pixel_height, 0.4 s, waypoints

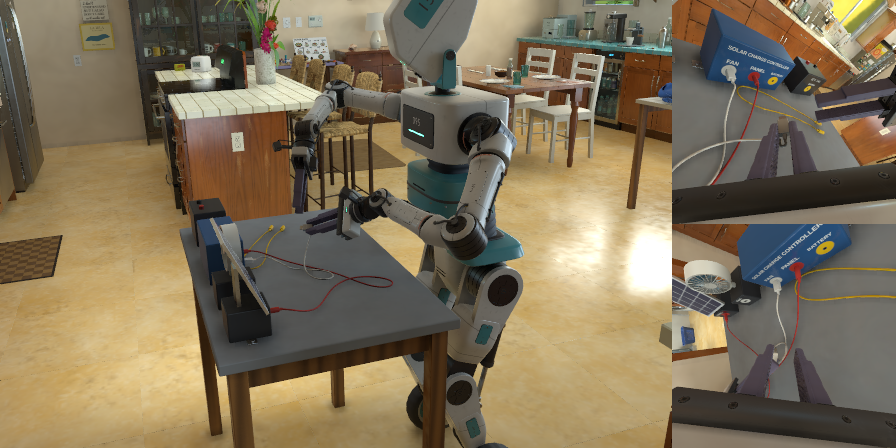R -130 583 1778, -9 74 -67, 8 67 73, 33. L -90 624 1709, -77 41 49, 9 -69 72, 17. Base. Camera 736, -1 34 94, 100 3 0

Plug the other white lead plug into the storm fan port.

R289196153532503503500 L306237098476486501483 B501500500
